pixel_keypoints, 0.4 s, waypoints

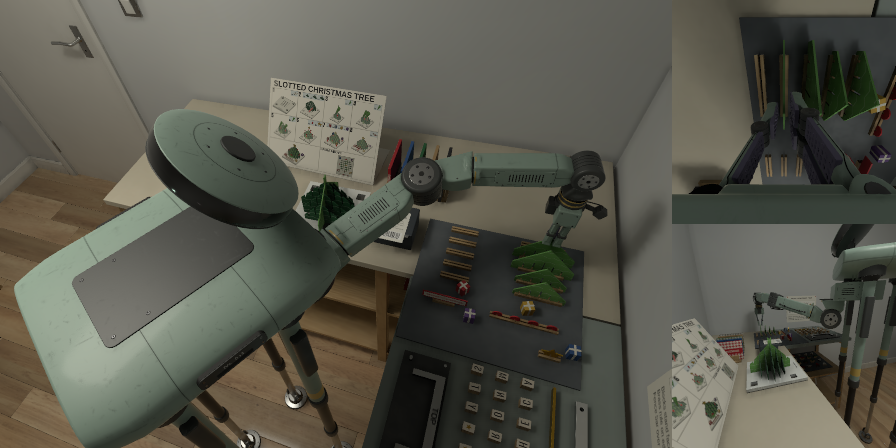R 583 35 1169, 8 63 77, -35 75 -57, 14. Base. Camera 1097, -9 -63 -77

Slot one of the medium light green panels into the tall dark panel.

R729474500715514496714522503 B500500500
